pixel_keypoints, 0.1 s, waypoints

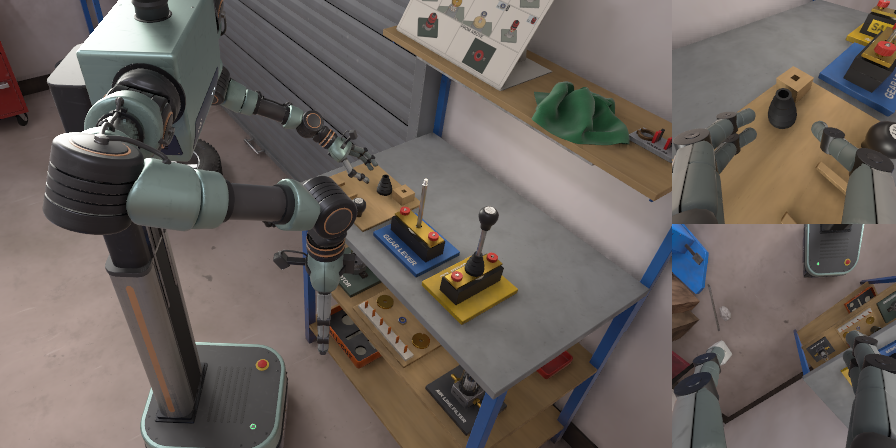R -18 148 979, -2 74 68, 3 -68 74, 126, tips 0 -75 146, 12 74 147, -12 74 147. L 101 -164 1774, 77 59 22, -29 64 -71, 60, tips 0 39 145, 12 -38 147, -12 -38 146. Base. Camera 1152, 2 -74 -68

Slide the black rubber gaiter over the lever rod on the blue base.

R490555500i500500500m500500500 L505388502531434504536414500t500500500i500499500m500500500 B500500500
